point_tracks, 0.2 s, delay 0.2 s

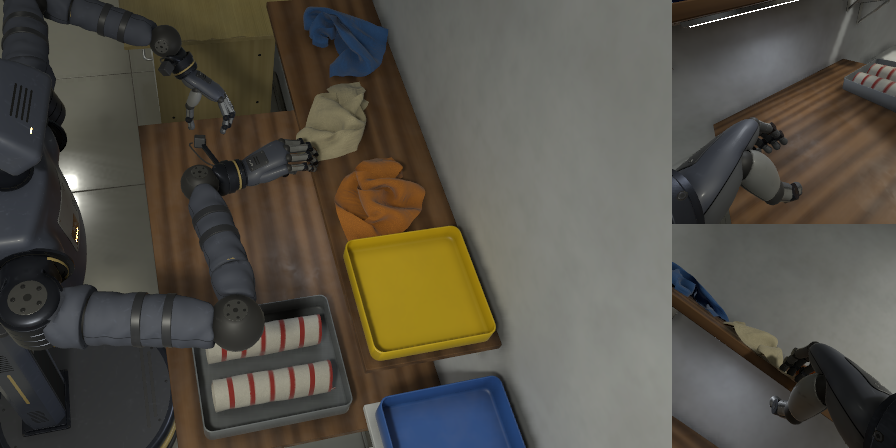R -76 -126 1498, 62 12 78, 67 -59 -44, 40, tips 15 23 124, 21 78 125, 4 78 125, -13 75 122, -27 75 110. L -312 -238 1760, -13 84 53, -99 -9 -9, 60, tips 15 -9 125, 21 -84 125, 4 -85 125, -13 -86 121, -28 -87 109. Base. Camera 2424, 12 -53 -84
0: (257.8, 150.2, 1.405)
1: (289.1, 171.0, 1.512)
2: (308.0, 152.8, 1.485)
3: (0.015, 0.023, 0.124)
4: (0.021, 0.078, 0.125)
5: (0.004, 0.078, 0.125)
6: (-0.013, 0.075, 0.122)
7: (-0.027, 0.075, 0.110)
10: (208.3, 78.5, 1.696)
11: (189.9, 123.5, 1.756)
12: (223.2, 126.9, 1.763)
13: (0.015, -0.009, 0.125)
14: (0.021, -0.084, 0.125)
15: (0.004, -0.085, 0.125)
16: (-0.013, -0.086, 0.121)
17: (-0.028, -0.087, 0.109)
base: (0.000, 0.000, 0.000)

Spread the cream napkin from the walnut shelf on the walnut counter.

0: (260.5, 149.2, 1.406)
1: (292.1, 169.4, 1.511)
2: (309.2, 153.2, 1.488)
3: (0.015, 0.025, 0.124)
4: (0.021, 0.071, 0.125)
5: (0.004, 0.072, 0.125)
6: (-0.013, 0.069, 0.122)
7: (-0.027, 0.070, 0.110)
10: (208.7, 78.6, 1.697)
11: (190.3, 123.5, 1.757)
12: (223.6, 126.9, 1.764)
14: (0.021, -0.085, 0.125)
